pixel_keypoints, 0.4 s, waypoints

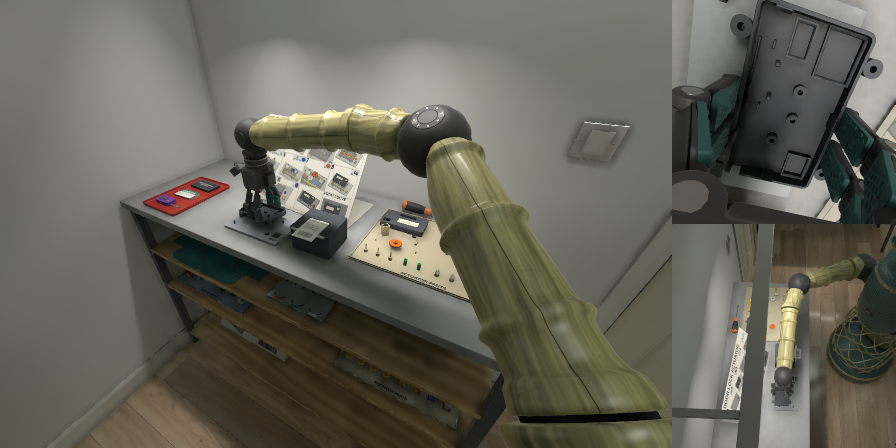R -221 -44 864, 1 83 56, 48 -49 72, 75. Base. Camera 490, 0 -83 -55

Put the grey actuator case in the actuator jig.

R420427493418490498436472490
